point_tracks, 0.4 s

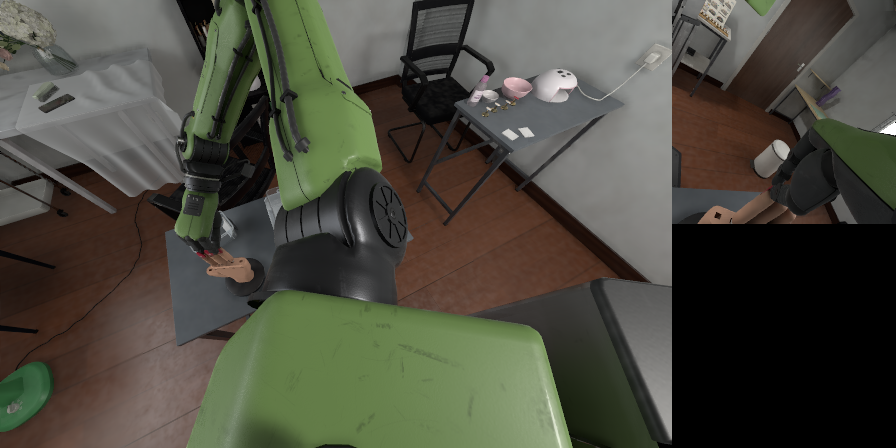R -283 55 515, -16 66 74, -10 73 -67, 0, tips 18 40 123, 21 51 126, 6 45 63, -11 43 56. Base. Head -82 60. Camera 1467, 0 -49 -87
0: (196.4, 210.3, 0.427)
1: (214.1, 243.3, 0.522)
2: (210.0, 250.3, 0.509)
3: (0.018, 0.040, 0.123)
4: (0.021, 0.051, 0.126)
5: (0.006, 0.045, 0.063)
6: (-0.011, 0.043, 0.056)
base: (0.000, 0.000, 0.000)
head: (-1.427, 1.056)

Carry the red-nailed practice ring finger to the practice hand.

0: (198.3, 213.2, 0.429)
1: (215.0, 245.1, 0.525)
2: (210.9, 252.1, 0.511)
3: (0.022, 0.056, 0.117)
4: (0.020, 0.034, 0.118)
head: (-1.424, 1.055)
